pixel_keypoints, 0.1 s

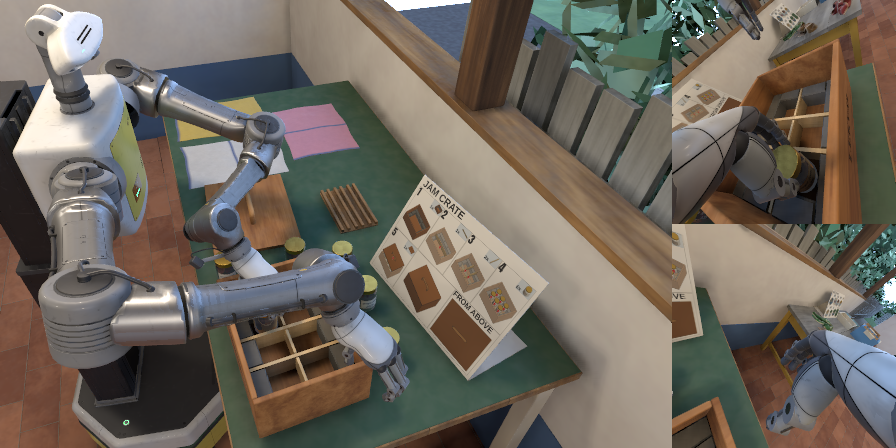R 66 265 898, -3 73 68, 81 42 -41, 77, tips 11 5 134, 25 97 135, 6 97 135, -11 98 131. L -172 195 1155, -2 73 68, -87 -36 35, 50, tips 13 -17 134, 25 -81 135, 6 -85 135, -11 -78 131. Base. Camera 1046, 2 -73 -68

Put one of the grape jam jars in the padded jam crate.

R541659500514697499557737501t500501500i500499500m500499500r500499500 L421573501416617499435631504t499470493i498517496m500510498r500503500 B500500500
